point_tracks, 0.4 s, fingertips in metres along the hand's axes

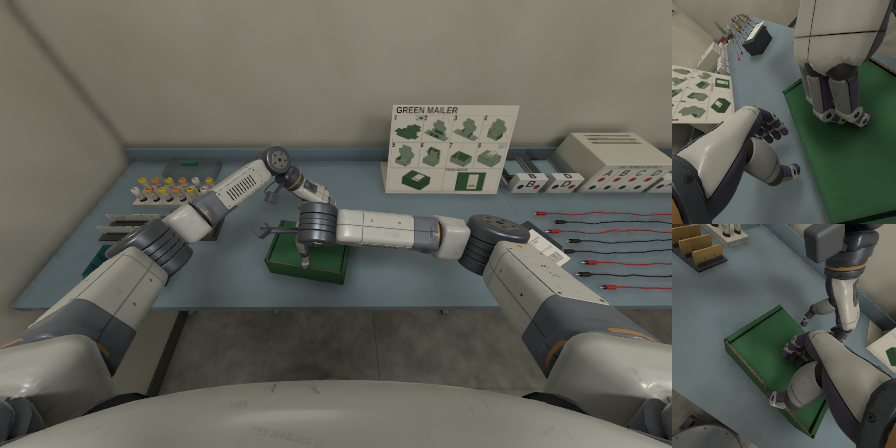R -85 78 626, -11 75 66, -16 -67 73, 58, tips 15 11 124, 21 83 125, 4 85 124, -13 84 122, -27 86 109. L -58 -18 736, 0 62 79, -99 -8 6, 50, tips 15 -14 124, 21 -79 125, 4 -80 125, -13 -80 122, -27 -82 109. Base. Head 0 52. Camera 636, 0 -62 -79
0: (304.0, 218.1, 0.548)
1: (303.9, 264.0, 0.598)
2: (302.3, 241.7, 0.655)
3 thumb: (0.015, 0.011, 0.124)
4 index: (0.021, 0.083, 0.125)
5 middle: (0.004, 0.085, 0.124)
6 ring: (-0.013, 0.084, 0.122)
7 little: (-0.027, 0.086, 0.109)
10: (313.6, 189.3, 0.642)
11: (305.3, 216.4, 0.739)
12: (327.5, 218.1, 0.734)
13 thumb: (0.015, -0.014, 0.124)
14 index: (0.021, -0.079, 0.125)
15 middle: (0.004, -0.080, 0.125)
16 ring: (-0.013, -0.080, 0.122)
17 little: (-0.027, -0.082, 0.109)
base: (0.000, 0.000, 0.000)
head: (-0.001, 0.906)

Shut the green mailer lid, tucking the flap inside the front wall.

0: (303.6, 216.6, 0.541)
1: (303.5, 263.1, 0.591)
2: (301.9, 241.3, 0.647)
3 thumb: (0.015, 0.011, 0.125)
4 index: (0.021, 0.083, 0.126)
5 middle: (0.004, 0.081, 0.126)
7 little: (-0.028, 0.086, 0.109)
10: (313.5, 189.2, 0.642)
11: (305.3, 216.3, 0.739)
12: (327.4, 218.0, 0.735)
14 index: (0.021, -0.078, 0.125)
head: (-0.003, 0.907)
